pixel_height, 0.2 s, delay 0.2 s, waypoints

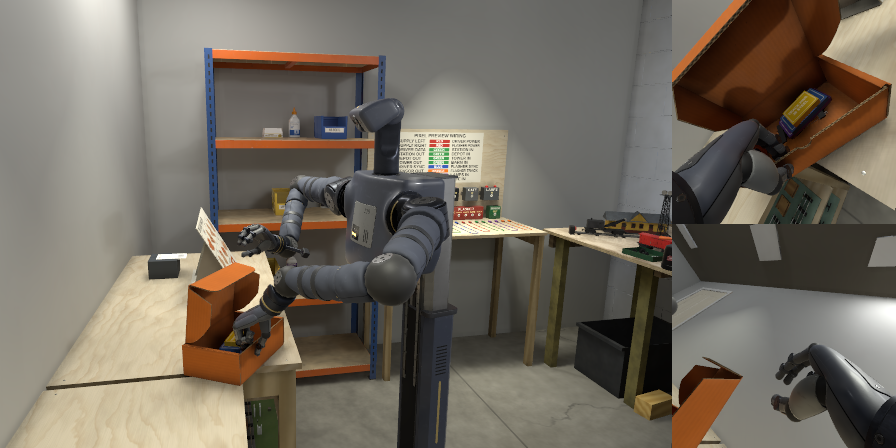R -266 364 1431, -56 28 -78, -10 -96 -28, 21, tips 15 29 125, 23 65 126, 6 65 125, -10 40 66, -21 39 60. L -195 550 1142, 0 100 0, 94 0 -33, 0, tips 15 -39 122, 22 -51 124, 6 -50 124, -10 -40 63, -21 -39 56. Base. Camera 607, 0 20 98, 100 -1 0

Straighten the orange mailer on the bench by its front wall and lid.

R243247243500500500501t500499500i500500500m500500500r500501500l500500500 L251349056500500500501t506466481i497518491m498519489r500500497l501500498 B500500500
